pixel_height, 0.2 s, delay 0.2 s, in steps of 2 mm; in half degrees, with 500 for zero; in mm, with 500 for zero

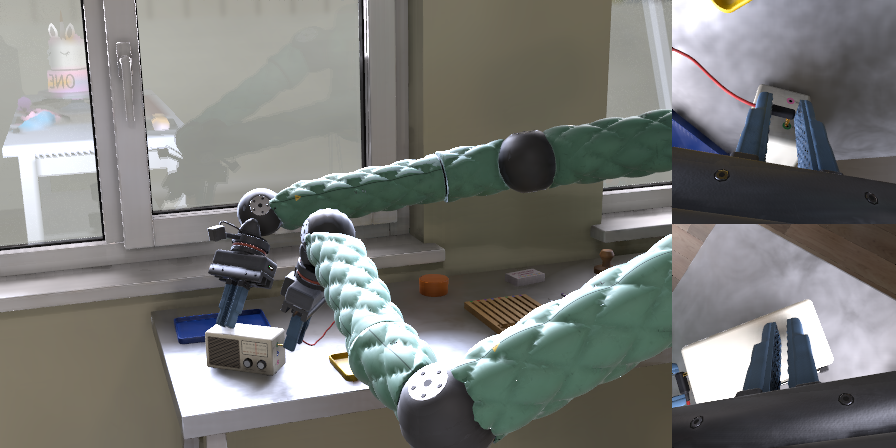R -208 564 1523, -29 81 -51, -87 0 50, 8. L -88 587 1480, -31 93 17, -36 5 -93, 21. Camera 1449, -1 25 97, 100 3 0

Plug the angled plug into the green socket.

R227326436501500499501 L290339431500500501490
